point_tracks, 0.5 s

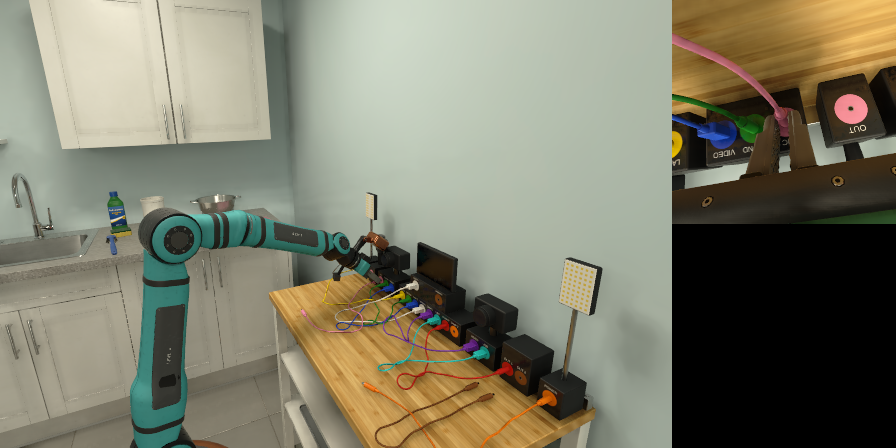R 148 203 1375, 68 56 47, -42 -23 88, 11. Camera 1482, -3 -96 -27
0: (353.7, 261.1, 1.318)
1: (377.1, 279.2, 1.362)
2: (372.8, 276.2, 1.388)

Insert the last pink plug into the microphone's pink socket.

0: (353.8, 261.1, 1.318)
1: (378.1, 280.1, 1.355)
2: (371.8, 275.6, 1.395)
